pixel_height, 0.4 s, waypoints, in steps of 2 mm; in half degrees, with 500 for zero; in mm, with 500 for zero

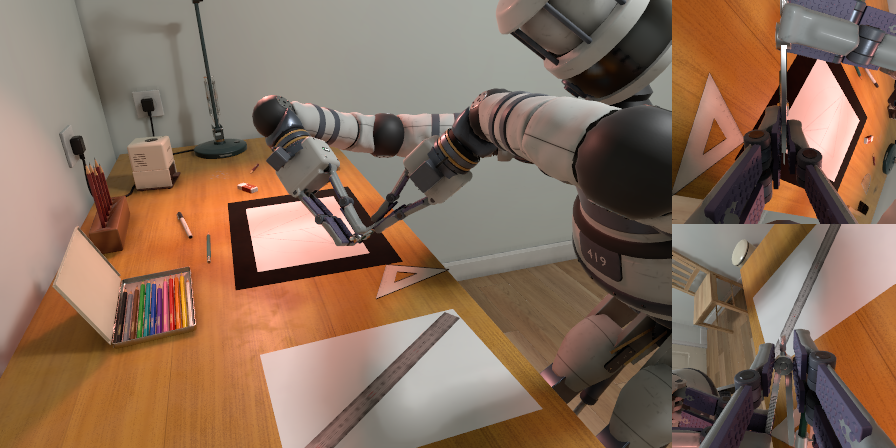R 0 319 646, 49 59 -64, -72 68 8, 16. L 58 331 705, -62 73 28, -59 -67 44, 4. Camera 1201, -2 43 90, 100 6 0

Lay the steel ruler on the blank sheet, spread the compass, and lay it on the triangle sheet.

R347228441501500500492 L392209444521524484496
